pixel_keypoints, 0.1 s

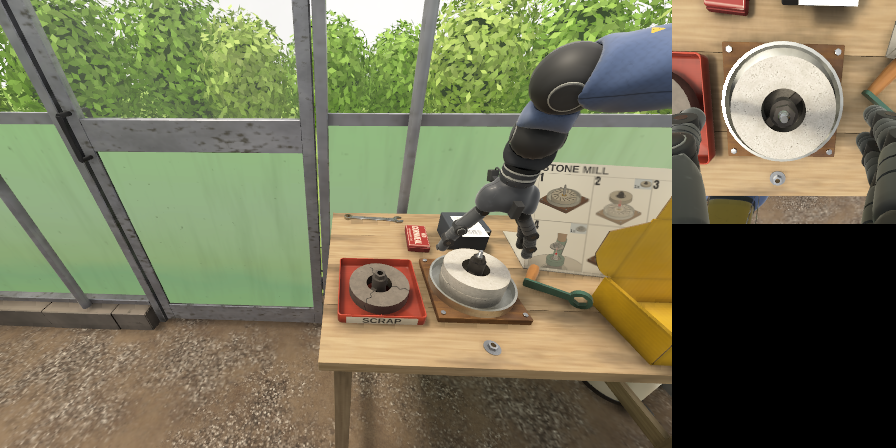R 341 48 631, 3 74 67, 100 3 -8, 152, tips 0 -92 177, 15 90 178, -15 90 178. Base. Head 7 32. Camera 1332, 0 -84 -54

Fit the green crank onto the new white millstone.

R667468500608526504686534495t500504500i500496500m500496500 B500500500
